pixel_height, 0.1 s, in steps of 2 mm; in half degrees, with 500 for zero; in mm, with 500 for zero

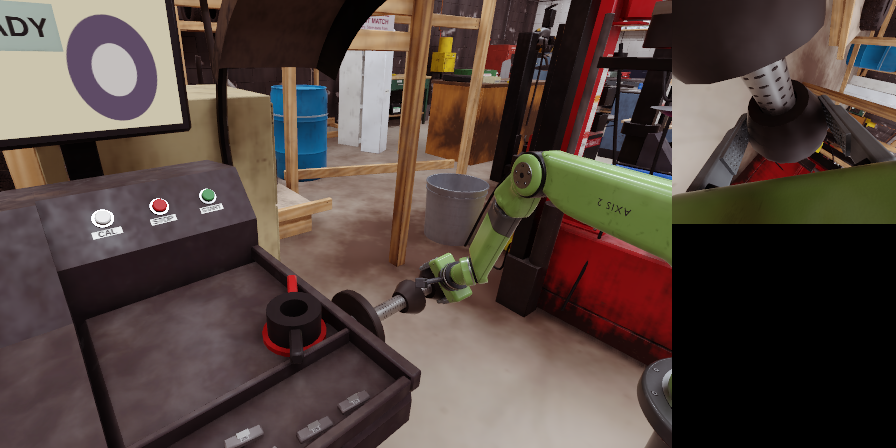R 275 564 848, -10 65 75, -44 -71 55, 86. Camera 1243, 1 42 91, 100 -2 0

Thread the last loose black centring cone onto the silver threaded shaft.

R426286340500500500480
